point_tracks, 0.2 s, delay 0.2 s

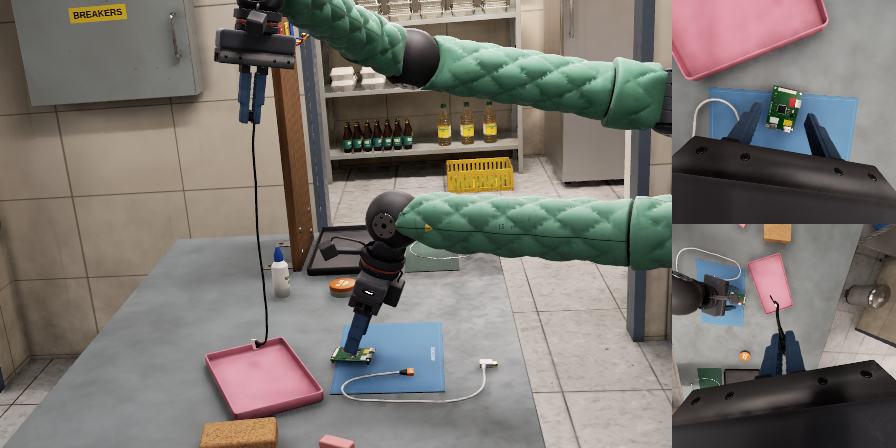R -128 -162 1234, -10 97 21, -95 -3 -32, 7. L 33 178 1322, -26 89 38, 24 -32 92, 61. Camera 618, -8 -95 -31
0: (255.4, 31.8, 1.209)
1: (257.7, 114.9, 1.238)
2: (240.0, 113.6, 1.230)
10: (377.2, 269.5, 1.277)
11: (361.3, 323.8, 1.359)
12: (350.1, 346.2, 1.285)

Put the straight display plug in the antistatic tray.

0: (256.0, 32.0, 1.209)
1: (256.0, 114.9, 1.237)
2: (242.8, 113.9, 1.230)
10: (400.5, 226.7, 1.247)
11: (371.9, 280.5, 1.334)
12: (359.3, 302.0, 1.247)
